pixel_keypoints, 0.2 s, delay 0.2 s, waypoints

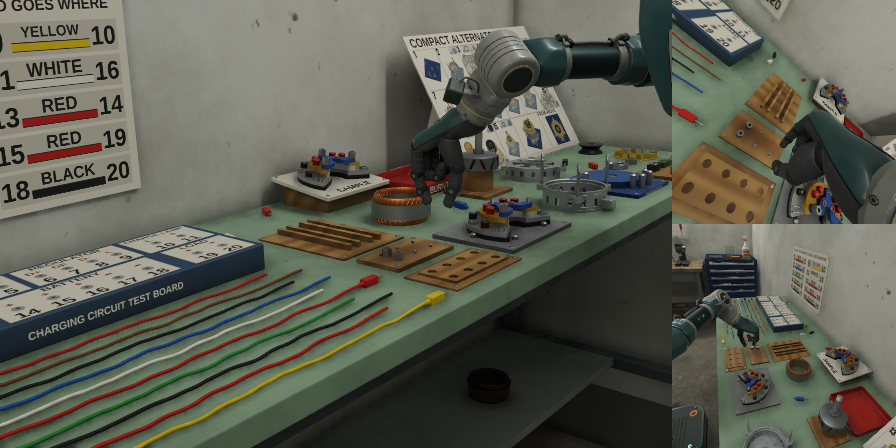R 151 -40 1194, 5 96 27, -76 -14 64, 11, tips 15 28 124, 15 66 126, 7 44 74, -10 40 66, -22 40 59. Base. Camera 368, -4 -96 -27

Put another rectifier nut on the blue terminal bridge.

R568355478582476483558476475t500500500i500500500m500500500r500500500l500500500 B500501500
